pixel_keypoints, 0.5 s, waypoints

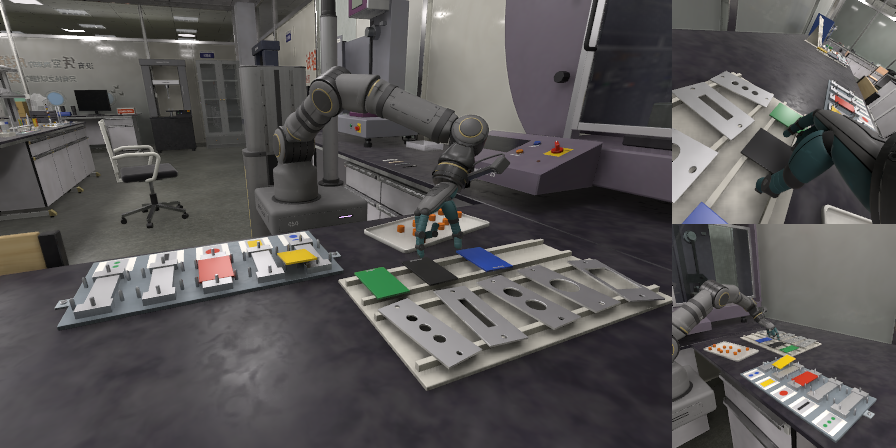R 182 40 611, 16 99 5, -93 16 -33, 46, tips 12 0 104, 13 79 106, 6 37 62. Base. Camera 1112, -1 -94 -35

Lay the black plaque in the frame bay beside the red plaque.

R584446501607543496578551498t500500500i500500500m500500500 B500500500
